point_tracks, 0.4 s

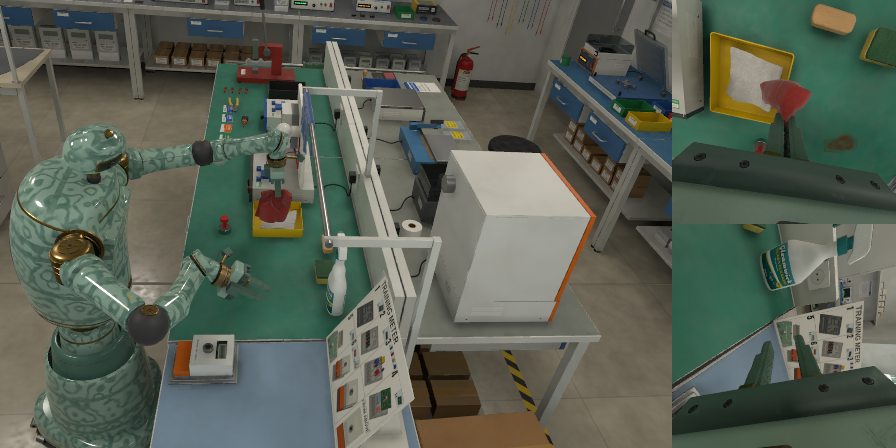R -213 200 1643, 81 41 42, 58 -69 -44, 30. L -208 -112 2021, -3 80 60, 11 60 -79, 4. Base. Camera 2107, 9 -81 -58
0: (225.4, 276.6, 1.592)
1: (257.7, 297.0, 1.654)
2: (266.6, 286.1, 1.631)
10: (276.0, 163.1, 1.949)
11: (277.1, 193.7, 2.012)
12: (276.9, 190.1, 2.031)
base: (0.000, 0.000, 0.000)

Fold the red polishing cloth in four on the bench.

0: (225.4, 276.6, 1.592)
1: (257.7, 297.1, 1.653)
2: (266.6, 286.2, 1.631)
10: (274.8, 174.0, 1.919)
11: (276.2, 204.8, 1.982)
12: (276.0, 200.7, 2.002)
